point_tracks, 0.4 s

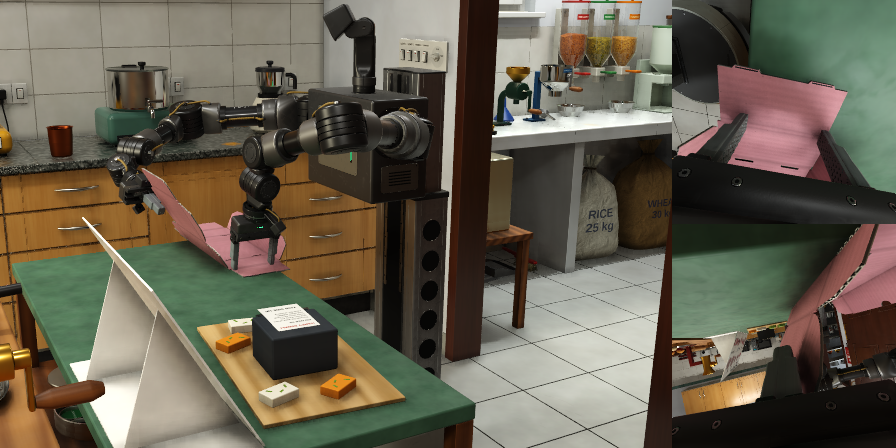R -458 -39 2136, 61 52 -60, 76 -16 64, 0. L -201 90 1987, -12 88 46, -88 12 -46, 84. Base. Camera 618, 0 -97 -26
0: (136.8, 185.4, 2.208)
1: (155.0, 208.7, 2.130)
2: (161.9, 207.6, 2.143)
10: (255.8, 216.5, 1.932)
11: (231.7, 263.5, 1.963)
12: (271.7, 257.5, 2.011)
base: (0.000, 0.000, 0.000)

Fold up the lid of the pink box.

0: (165.0, 179.3, 2.237)
1: (185.2, 204.5, 2.166)
2: (191.7, 203.3, 2.180)
10: (255.8, 219.7, 1.934)
11: (231.8, 266.6, 1.965)
12: (271.7, 260.6, 2.013)
